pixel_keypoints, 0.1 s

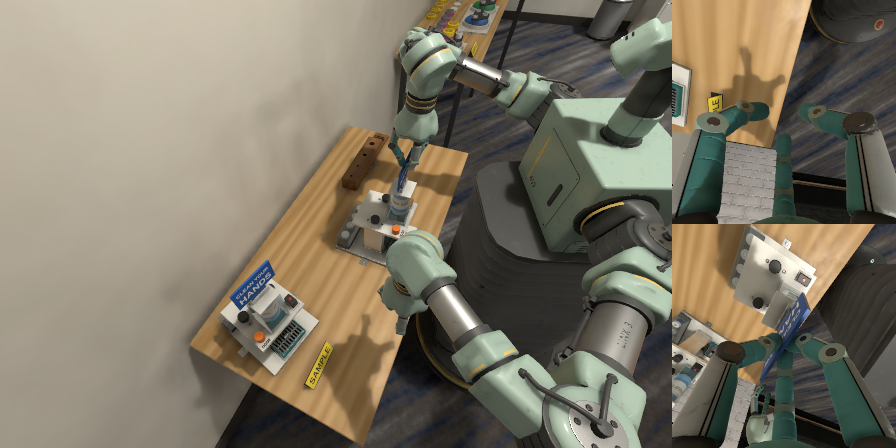R 173 -149 758, 2 61 79, 89 35 -28, 1, tips 0 -10 147, 6 4 146, -6 5 146. L 146 199 700, 7 61 79, 95 -28 13, 35, tips 0 26 146, 22 -13 146, -22 -13 146. Base. Camera 884, -7 -61 -79

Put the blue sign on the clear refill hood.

R579344503567407501572410504t501514492i492490493m507491495 L570596500576624500551638499i500500500m500500500 B500500500
